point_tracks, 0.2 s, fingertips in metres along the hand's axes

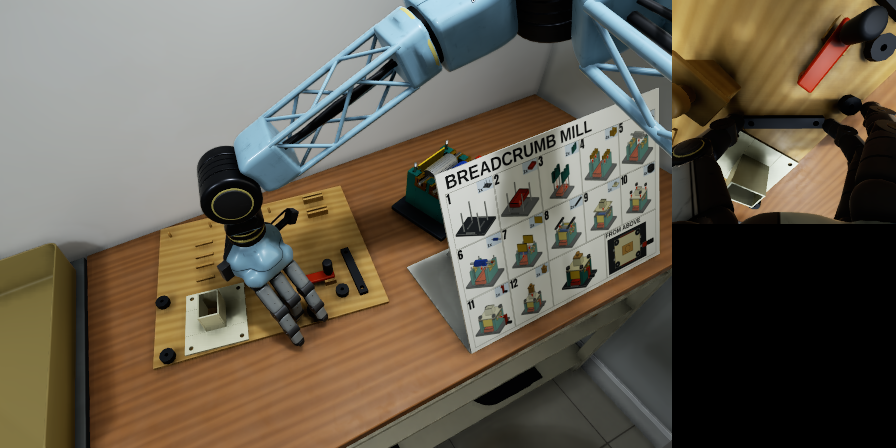R -125 132 734, 8 67 74, 74 46 -50, 109, tips 0 -67 176, 30 106 170, 0 65 178, -30 106 170. Base. Camera 653, -8 -67 -74
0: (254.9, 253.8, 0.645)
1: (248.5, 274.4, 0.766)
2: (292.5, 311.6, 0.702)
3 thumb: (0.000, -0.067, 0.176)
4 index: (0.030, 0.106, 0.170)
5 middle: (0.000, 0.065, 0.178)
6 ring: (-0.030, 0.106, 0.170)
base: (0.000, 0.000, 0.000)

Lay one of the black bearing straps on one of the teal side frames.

0: (255.1, 252.9, 0.644)
1: (251.0, 275.7, 0.761)
2: (290.0, 308.5, 0.704)
3 thumb: (0.000, -0.057, 0.176)
4 index: (0.030, 0.097, 0.175)
5 middle: (0.000, 0.049, 0.178)
6 ring: (-0.030, 0.097, 0.175)
